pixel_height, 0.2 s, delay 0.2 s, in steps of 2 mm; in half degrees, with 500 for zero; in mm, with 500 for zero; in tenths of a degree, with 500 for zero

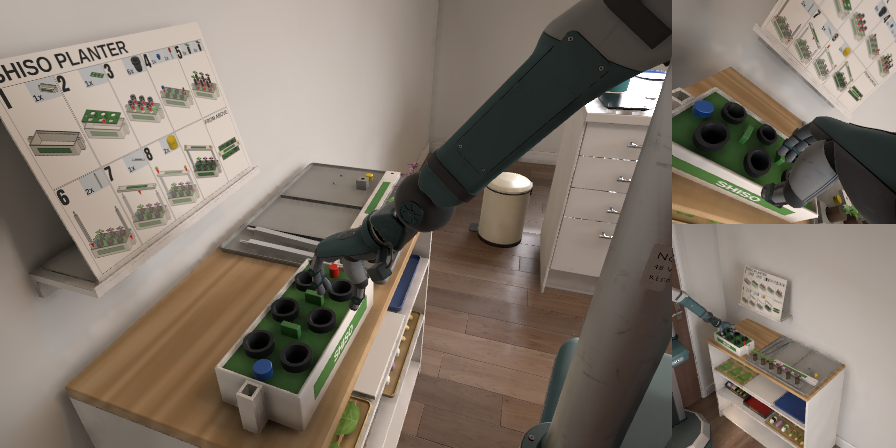R -13 452 551, -7 100 5, -80 -9 59, 45, tips 15 17 125, 21 77 126, 4 77 125. Base. Camera 1438, -2 51 86, 100 4 0

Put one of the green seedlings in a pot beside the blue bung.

R337293493500500500499t500501500i501500500m500500500 B548501521
